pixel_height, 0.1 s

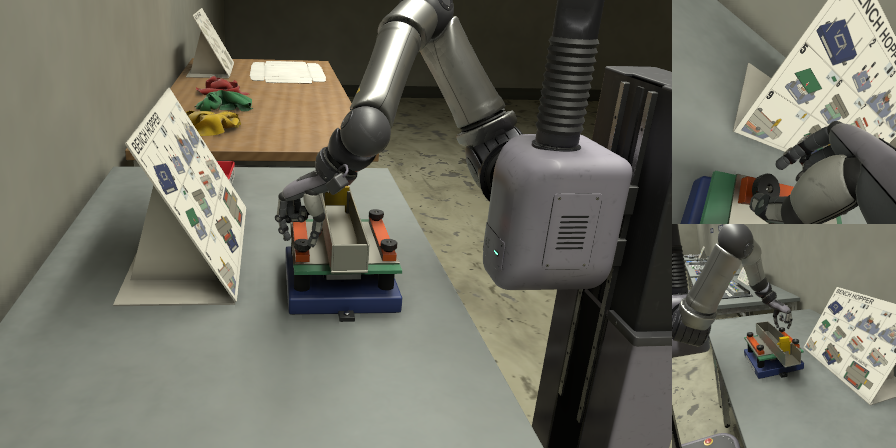R -42 402 922, 1 100 0, -90 1 44, 19, tips 14 18 104, 12 62 106, 6 37 56, -9 35 49. Base. Camera 522, 1 38 92, 100 -4 0

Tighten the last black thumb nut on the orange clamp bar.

R298235122499423500501t498499500i500500500m500499504r501499504 B500500500
